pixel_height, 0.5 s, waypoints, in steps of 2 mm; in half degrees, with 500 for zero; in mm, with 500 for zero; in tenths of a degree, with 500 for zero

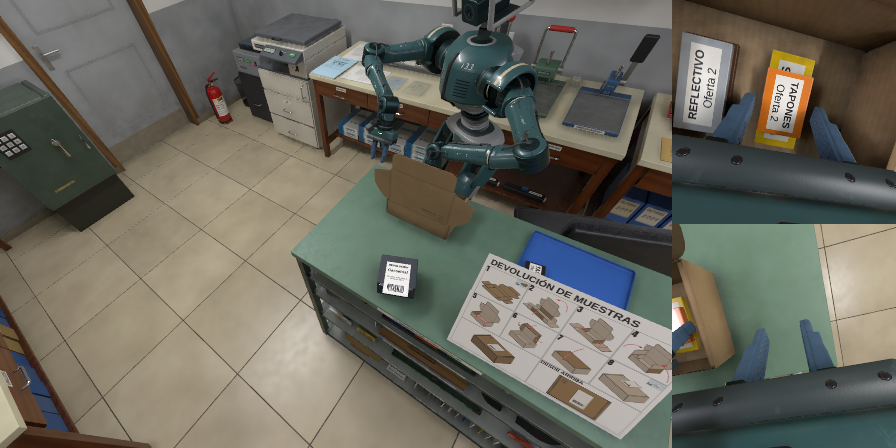R 93 795 1002, -22 94 -27, -79 -1 61, 36. L 246 899 842, -23 93 -29, -79 -1 61, 63. Base. Camera 1786, -8 76 64, 100 10 0

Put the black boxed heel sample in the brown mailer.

R377157495 L422191471500499500500 B500500500
